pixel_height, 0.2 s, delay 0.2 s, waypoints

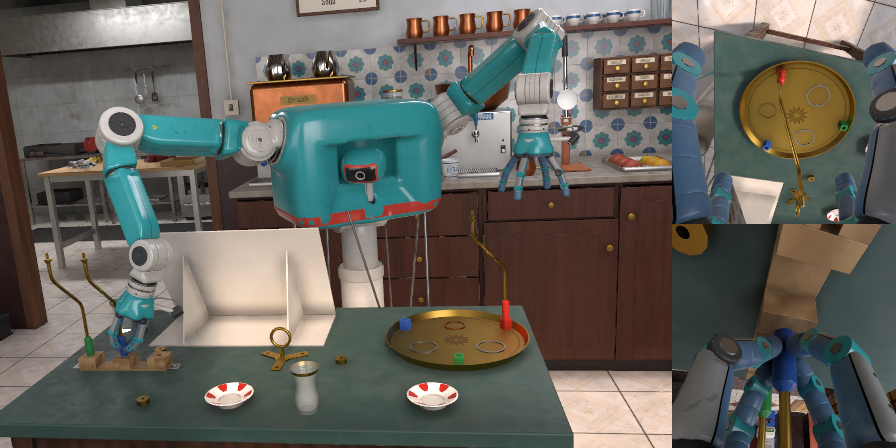R -497 523 1287, -39 92 -3, -56 -26 -78, 10, tips 0 -11 122, 12 0 122, 0 12 123, -12 0 123. L 412 252 1357, -1 100 0, 75 1 -67, 126, tips 0 72 123, 73 0 123, 0 -73 123, -73 0 123. Base. Camera 575, -1 22 98, 100 7 0

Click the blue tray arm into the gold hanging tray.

R122339065500500500490t500524481i465500470m500464468r535500469 L532189323500501501500t500500500i499500500m500501500r500500500 B500500500
